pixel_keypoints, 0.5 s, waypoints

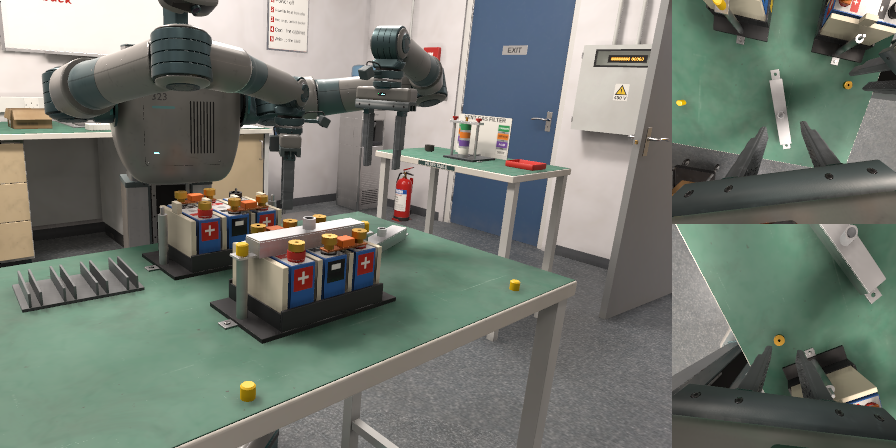R -119 -54 1287, -6 96 26, 16 27 -95, 44. L 104 -141 1214, -5 96 26, -87 -17 47, 60. Base. Camera 378, 5 -96 -26

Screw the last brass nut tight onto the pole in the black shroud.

R455414519451481518454491519 L548327500 B500499500
